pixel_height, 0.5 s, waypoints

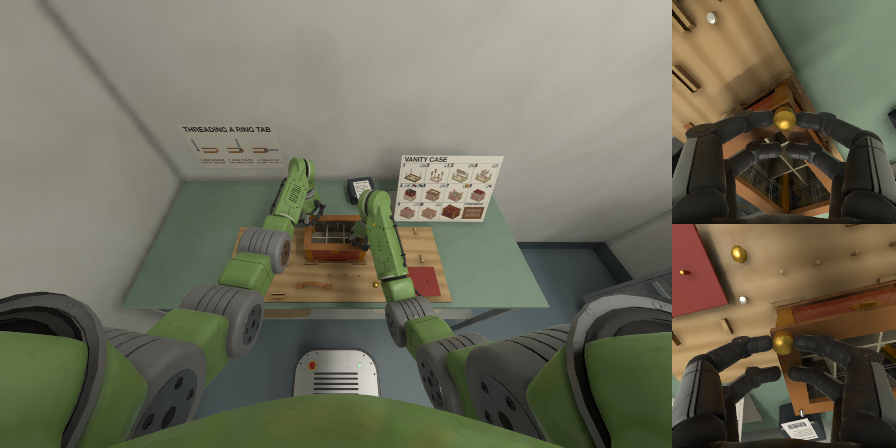R 109 743 413, 1 100 7, -98 -1 19, 18, tips 18 -17 131, 18 17 131, -18 11 129, -18 -11 129. L -94 746 522, 6 100 -4, 55 0 83, 18, tips 18 17 130, 18 -17 131, -18 -9 128, -18 10 128. Base. Head 0 56. Camera 877, 0 83 56, 100 0 0

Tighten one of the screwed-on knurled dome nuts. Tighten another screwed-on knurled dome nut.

R368244134500626500484t500504498i500493497m500498499r500502499 L307220131500628500485t500495498i500507498m500501500r500498500 B500500500 E501500
